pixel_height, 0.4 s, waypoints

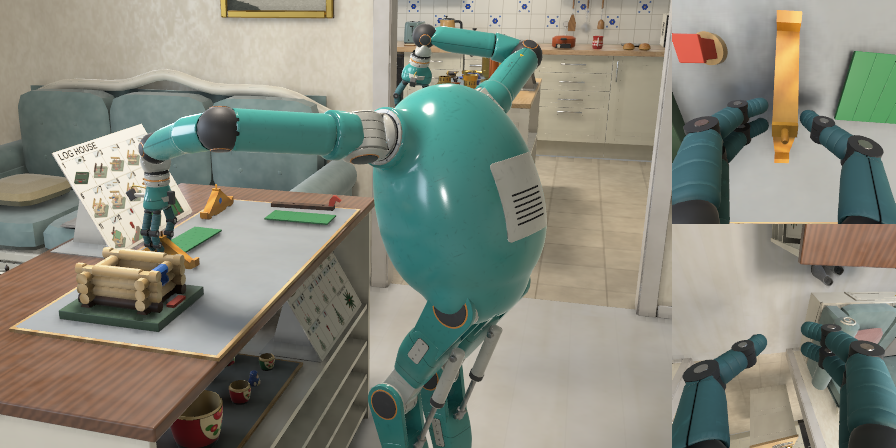R 227 383 2382, -14 95 27, -97 -19 17, 34, tips 0 -26 145, 12 25 147, -12 25 147. L -426 605 1770, -1 100 1, 32 0 95, 31, tips 0 25 146, 12 -24 146, -12 -23 147. Base. Camera 669, 0 30 95, 100 1 0

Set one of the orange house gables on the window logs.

R409108286500500500501t500499500i500500500m500500500 L161242064500500499487t500492500i500506500m500508500 B500500500
